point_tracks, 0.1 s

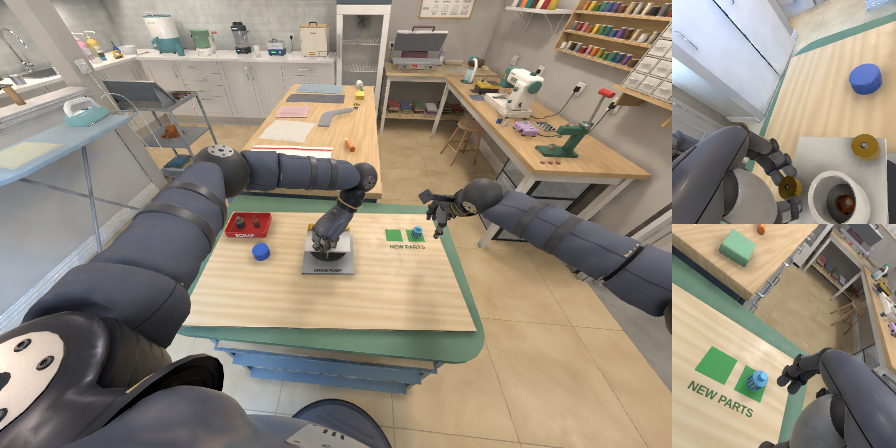R 294 3 670, 0 70 72, 12 -71 69, 59, tips 14 9 124, 24 84 126, 6 83 125, -10 40 66, -21 39 59. L -26 59 656, 0 70 72, 79 -44 43, 18, tips 15 -30 124, 24 -62 125, 6 -62 125, -10 -43 56, -22 -42 51. Base. Head 22 46. Camera 646, 0 -70 -72
0: (447.8, 192.2, 0.584)
1: (435.7, 234.0, 0.643)
2: (430.9, 215.0, 0.698)
3: (0.014, 0.009, 0.124)
4: (0.024, 0.084, 0.126)
5: (0.006, 0.083, 0.125)
6: (-0.010, 0.040, 0.066)
7: (-0.021, 0.039, 0.059)
10: (324.9, 213.2, 0.570)
11: (331.3, 240.1, 0.664)
12: (320.9, 246.2, 0.648)
13: (0.015, -0.030, 0.124)
14: (0.024, -0.062, 0.125)
15: (0.006, -0.062, 0.125)
16: (-0.010, -0.043, 0.056)
17: (-0.022, -0.042, 0.051)
base: (0.000, 0.000, 0.000)
head: (0.385, 0.799)

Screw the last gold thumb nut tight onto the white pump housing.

0: (447.8, 192.3, 0.584)
1: (435.8, 234.0, 0.643)
2: (431.0, 215.1, 0.697)
3: (0.015, 0.009, 0.124)
5: (0.006, 0.084, 0.125)
10: (324.3, 211.2, 0.561)
11: (329.5, 236.9, 0.660)
12: (321.6, 246.4, 0.636)
13: (0.015, -0.028, 0.124)
14: (0.024, -0.066, 0.125)
15: (0.006, -0.066, 0.125)
17: (-0.021, -0.042, 0.051)
